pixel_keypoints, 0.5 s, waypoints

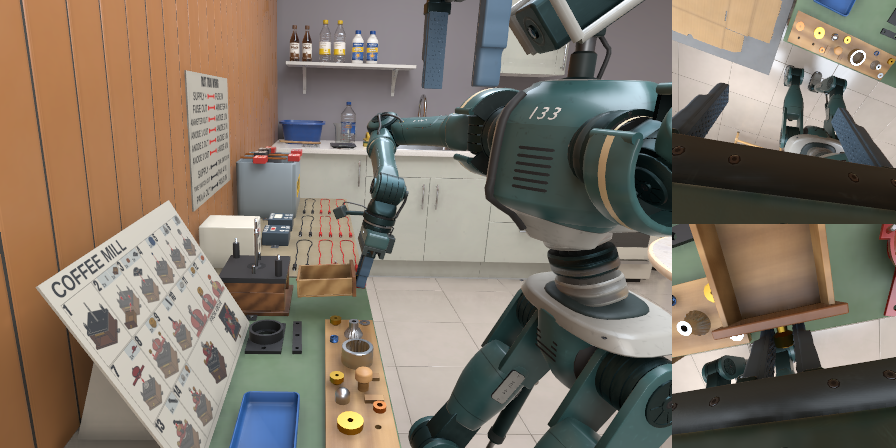R 54 122 1009, -26 93 25, -3 -26 96, 19. L 112 -140 429, -3 96 27, -16 -27 95, 110. Base. Camera 1224, 3 -96 -26

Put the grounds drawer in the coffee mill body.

R531516559517589567517584548 L631102500
